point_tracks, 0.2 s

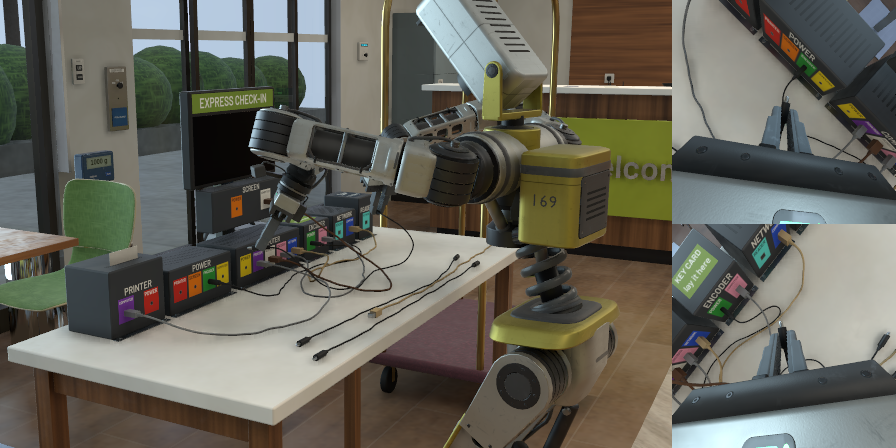R 102 -39 2134, -19 76 63, 93 -7 37, 11. L -154 41 1790, -50 86 14, -6 -19 98, 10. Base. Camera 523, 0 -98 -20
0: (387.0, 169.0, 2.059)
1: (370.4, 207.8, 2.129)
2: (381.6, 207.0, 2.140)
10: (289.2, 192.9, 1.773)
11: (261.3, 241.0, 1.805)
12: (260.9, 244.1, 1.775)
base: (0.000, 0.000, 0.000)

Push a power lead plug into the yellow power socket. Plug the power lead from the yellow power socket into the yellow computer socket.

0: (383.1, 172.3, 2.019)
1: (365.6, 212.1, 2.085)
2: (372.5, 211.3, 2.095)
10: (284.0, 196.3, 1.778)
11: (257.1, 243.8, 1.812)
12: (255.6, 245.9, 1.793)
